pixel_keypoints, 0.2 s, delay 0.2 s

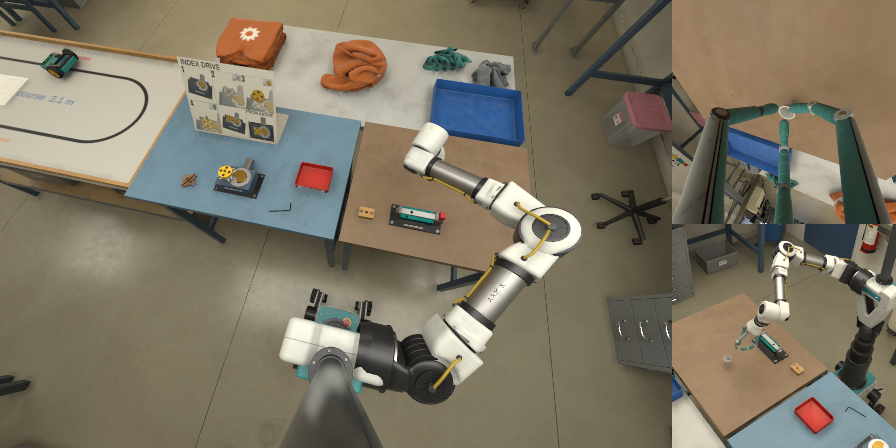R 390 -224 962, 40 7 91, -75 -54 37, 20, tips 0 -16 200, 14 8 200, -14 8 199. Base. Camera 1784, 0 -36 -93

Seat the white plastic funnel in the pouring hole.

R590394519600413510587410519t500500500i500500500m500500500 B500500500
